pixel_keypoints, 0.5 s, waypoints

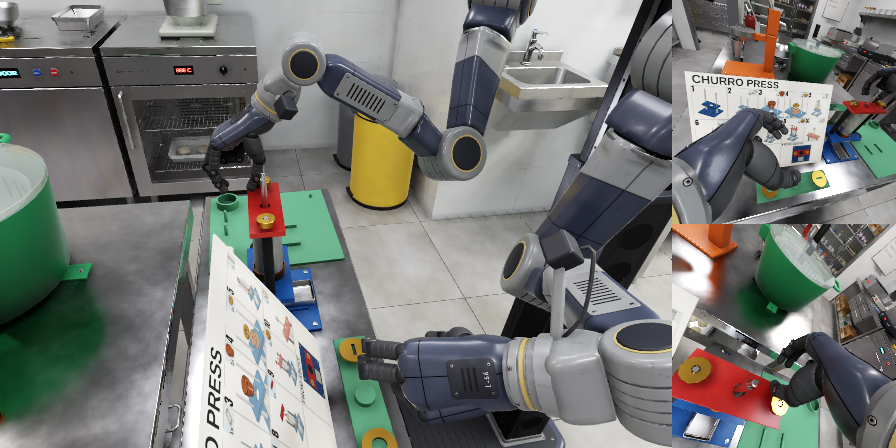R -168 -71 751, -4 81 59, -99 3 -10, 30, tips 19 28 124, 24 73 126, 7 73 125, -10 40 66, -21 39 59. L 75 136 486, -23 11 97, 96 -13 24, 59, tips 15 -9 124, 23 -84 125, 6 -84 125, -10 -41 66, -21 -39 60. Base. Camera 643, 4 -81 -59

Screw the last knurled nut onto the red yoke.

R391333523414429521383429520t493494501i500500500m500500500r500500500l499500499 L619709501596667500535687502t500501500i501501500m500499500r500500500l500500500 B500500500
